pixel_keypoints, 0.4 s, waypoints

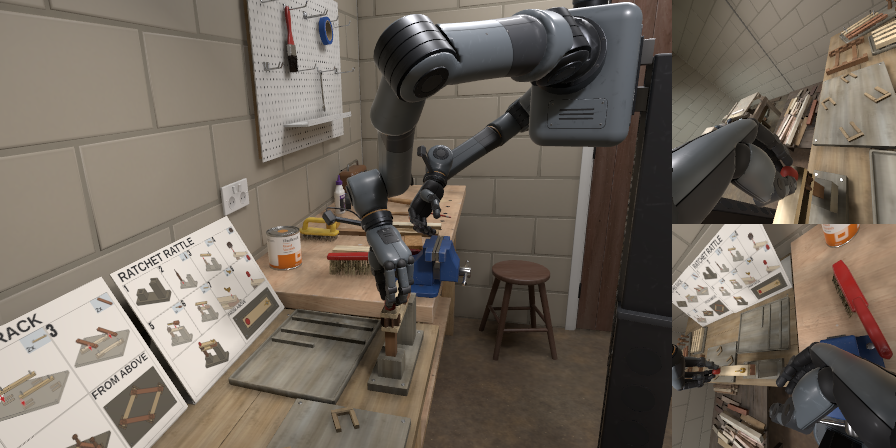R 241 -10 1166, 13 54 -83, -63 69 35, 23, tips 17 27 123, 25 67 125, 6 67 124, -14 67 121. L 103 142 894, 8 96 27, -40 -21 89, 14, tips 17 -31 123, 25 -62 125, 6 -62 125, -13 -41 62. Base. Camera 538, -5 -96 -28

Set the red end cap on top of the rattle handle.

R579458500600482499586503501t500501500i500500500m500500500r500501500 L548520500546601504557612496t500504500i500496500m500496500r500500501 B500500500
